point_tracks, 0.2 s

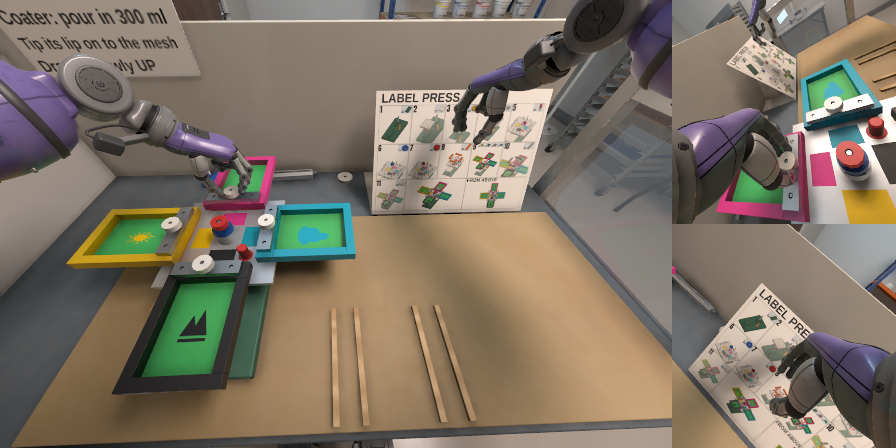R 281 -195 471, 0 65 76, -29 -73 62, 39, tips 15 20 124, 24 73 125, 6 74 125, -10 40 66. L -221 -74 468, 0 66 76, -90 33 -28, 26, tips 15 -26 125, 24 -66 126, 6 -69 125, -10 -40 66. Base. Head -3 50. Camera 462, 0 -65 -76
0: (500.8, 62.4, 0.380)
1: (478.2, 137.3, 0.453)
2: (459.6, 124.1, 0.490)
3: (0.015, 0.020, 0.124)
4: (0.024, 0.073, 0.125)
5: (0.006, 0.074, 0.125)
6: (-0.010, 0.040, 0.066)
10: (204.0, 132.5, 0.377)
11: (217.7, 190.9, 0.461)
12: (240.7, 184.6, 0.474)
13: (0.015, -0.026, 0.125)
14: (0.024, -0.066, 0.126)
15: (0.006, -0.069, 0.125)
16: (-0.010, -0.040, 0.066)
base: (0.000, 0.000, 0.000)
head: (-0.044, 0.868)

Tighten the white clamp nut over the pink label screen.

0: (500.7, 62.3, 0.380)
1: (478.2, 137.4, 0.453)
2: (459.5, 124.0, 0.490)
3: (0.015, 0.019, 0.124)
10: (203.8, 132.8, 0.376)
11: (222.3, 189.1, 0.465)
12: (236.3, 186.3, 0.471)
13: (0.017, -0.044, 0.120)
14: (0.023, -0.057, 0.123)
15: (0.006, -0.059, 0.122)
16: (-0.010, -0.040, 0.063)
